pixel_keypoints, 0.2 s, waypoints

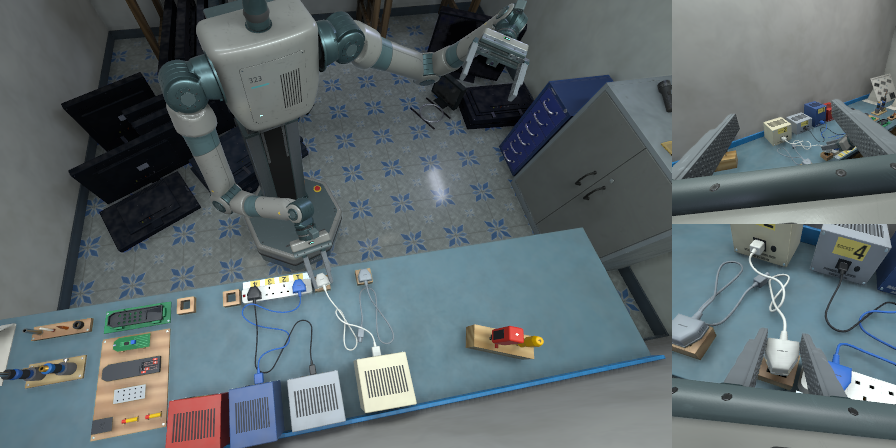R -45 197 1087, 27 93 25, -93 32 -17, 45. L 405 -370 843, -40 86 -33, -91 -41 4, 128. Base. Camera 1150, 3 -42 -91

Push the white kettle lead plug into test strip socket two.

R479531475492579471476583476 L661245500625275501676308500 B500500500
